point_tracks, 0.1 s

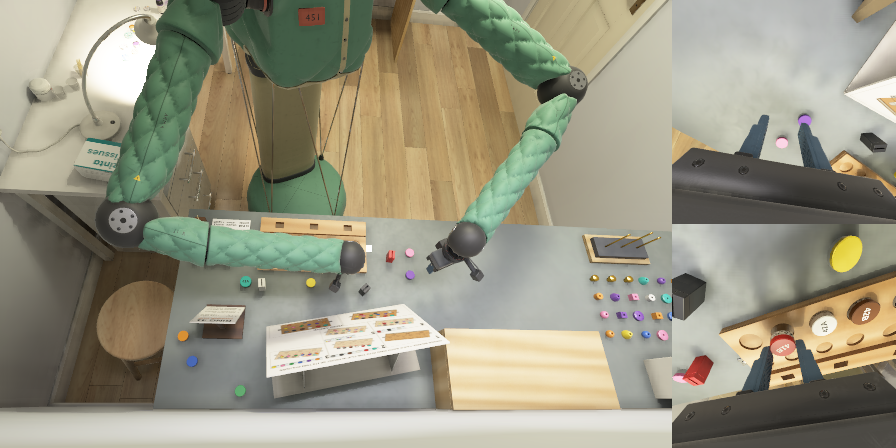R 17 102 1163, -7 8 99, -99 -13 -6, 33. L 301 126 1126, -11 42 90, -91 33 -26, 42. Base. Camera 1143, 10 -42 -90
0: (344.0, 256.4, 1.044)
1: (349.0, 257.3, 1.165)
2: (332.0, 255.1, 1.162)
10: (452.2, 251.2, 1.018)
11: (427.9, 269.2, 1.118)
12: (445.3, 261.7, 1.134)
base: (0.000, 0.000, 0.000)

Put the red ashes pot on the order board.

0: (343.9, 257.0, 1.050)
1: (347.8, 257.7, 1.171)
2: (333.0, 255.8, 1.168)
10: (452.1, 251.2, 1.017)
11: (427.8, 269.2, 1.117)
12: (445.2, 261.6, 1.133)
